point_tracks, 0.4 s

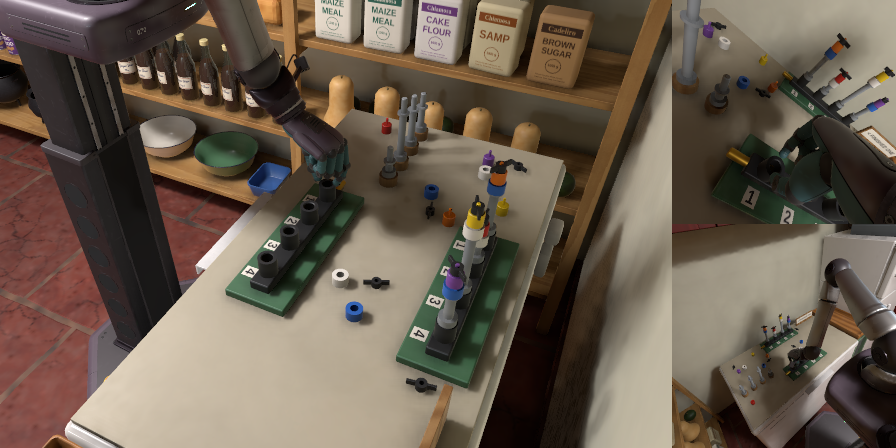R -16 -86 1078, 3 76 65, 90 26 -35, 12, tips 15 28 124, 15 66 125, 7 43 68, -10 40 60, -22 41 54. Base. Camera 739, 0 -75 -66
0: (323.3, 119.1, 1.000)
1: (318.4, 174.3, 1.084)
2: (333.9, 178.3, 1.073)
3: (0.015, 0.028, 0.124)
4: (0.015, 0.066, 0.125)
5: (0.007, 0.043, 0.068)
6: (-0.010, 0.040, 0.060)
7: (-0.022, 0.041, 0.054)
base: (0.000, 0.000, 0.000)

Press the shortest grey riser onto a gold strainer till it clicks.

0: (339.2, 91.0, 0.988)
1: (334.0, 149.2, 1.071)
2: (347.8, 152.5, 1.061)
3: (0.015, 0.030, 0.124)
4: (0.015, 0.065, 0.125)
5: (0.006, 0.043, 0.074)
6: (-0.010, 0.040, 0.066)
7: (-0.021, 0.039, 0.059)
